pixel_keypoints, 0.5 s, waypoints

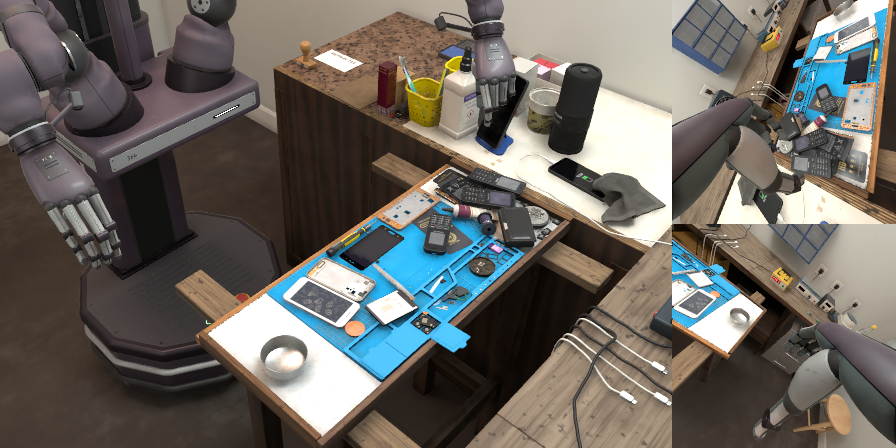R -380 14 1039, 0 76 65, 71 45 -54, 114, tips 15 -24 137, 21 109 141, 4 109 141, -13 110 136, -28 111 118. L 309 -235 1411, 12 73 67, -5 -67 74, 34, tips 15 -6 140, 15 -76 140, 7 -35 80, -9 -32 70, -22 -32 63. Camera 933, -1 -76 -65

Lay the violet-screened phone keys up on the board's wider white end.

R233418499231484499276544499 L653344496654406493654427497t500500500i500500500m500500500r500500499l500500500
